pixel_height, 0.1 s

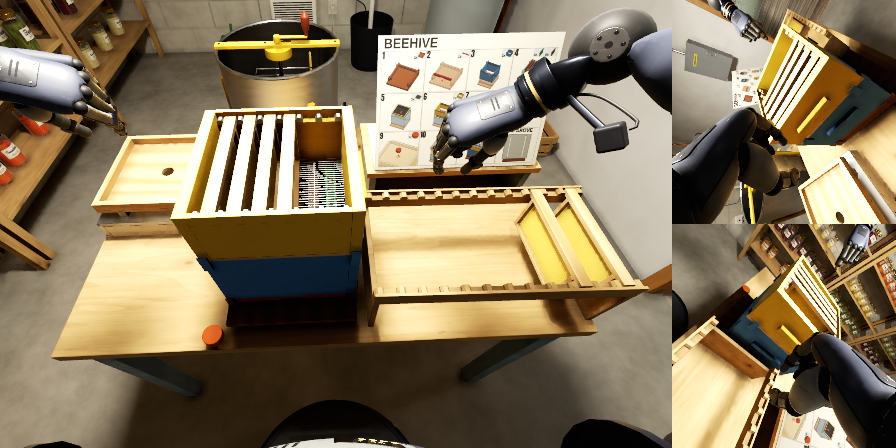R 189 358 372, -2 98 18, -100 -1 -4, 14, tips 15 26 124, 15 67 125, 6 43 74, -10 40 66, -22 39 59. L -352 300 392, -2 90 43, -100 0 -5, 22, tips 15 -21 124, 15 -73 126, 6 -44 74, -10 -40 66, -22 -39 59. Base. Camera 701, 0 81 59, 100 0 0

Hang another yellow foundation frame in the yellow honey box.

R482179325499500499501t500500500i501500500m500500500r500501499l501500499 Lt500500500i500500500m500500500r500500500l500500500 B500500500
